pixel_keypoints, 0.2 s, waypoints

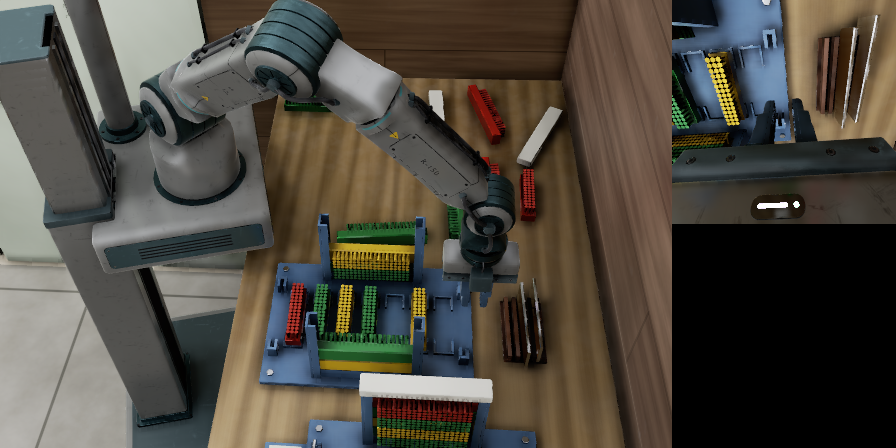R 223 119 1252, 4 65 76, 100 3 -8, 18. Base. Camera 1928, -4 -66 -75

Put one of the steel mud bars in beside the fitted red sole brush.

R679554486655611494680612494 B500500500
